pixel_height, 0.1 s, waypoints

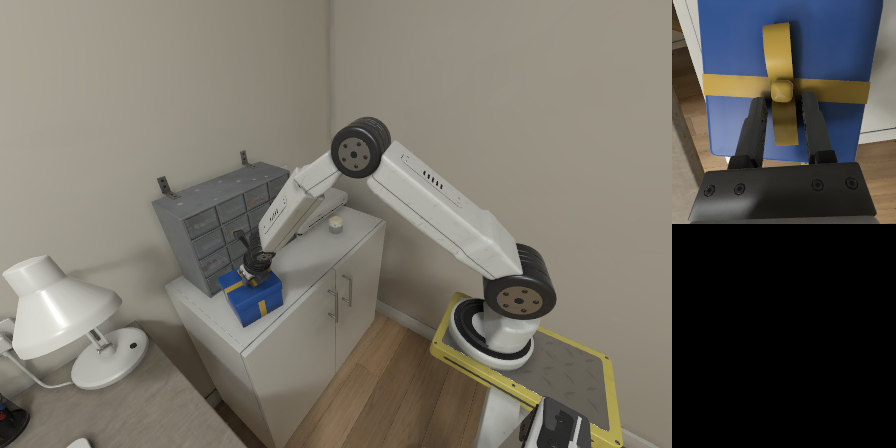R -242 550 545, -37 87 32, 65 0 76, 28. Camera 666, 0 55 83, 100 0 0

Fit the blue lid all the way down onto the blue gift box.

R250277117499500500500
